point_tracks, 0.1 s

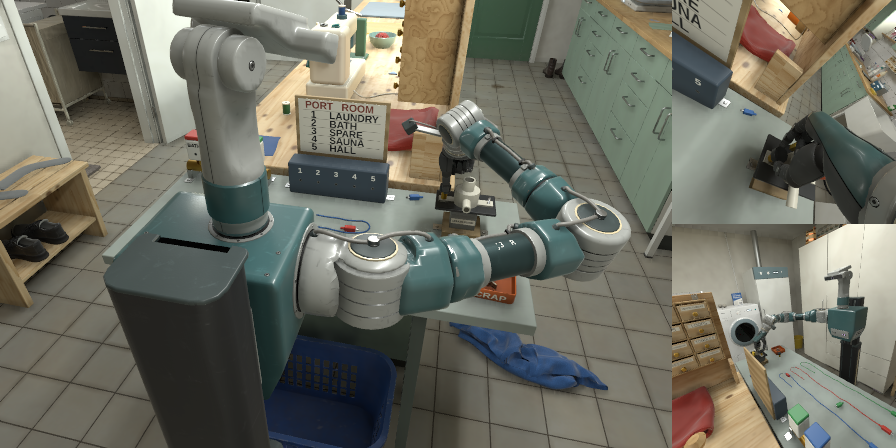R 259 -94 1084, 0 81 58, 32 -55 77, 9, tips 13 30 124, 17 65 125, 6 44 65, -10 41 58, -22 41 53. Base. Camera 1558, 0 -82 -58
0: (452.7, 136.1, 1.015)
1: (444.1, 186.2, 1.073)
2: (445.8, 180.2, 1.096)
3: (0.013, 0.030, 0.124)
4: (0.017, 0.065, 0.125)
5: (0.006, 0.044, 0.065)
6: (-0.010, 0.041, 0.058)
7: (-0.022, 0.041, 0.053)
base: (0.000, 0.000, 0.000)

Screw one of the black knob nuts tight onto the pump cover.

0: (452.7, 136.3, 1.016)
1: (442.5, 184.8, 1.080)
2: (447.3, 181.8, 1.091)
3: (0.018, 0.050, 0.117)
4: (0.018, 0.047, 0.118)
5: (0.006, 0.044, 0.063)
6: (-0.010, 0.042, 0.057)
7: (-0.021, 0.041, 0.052)
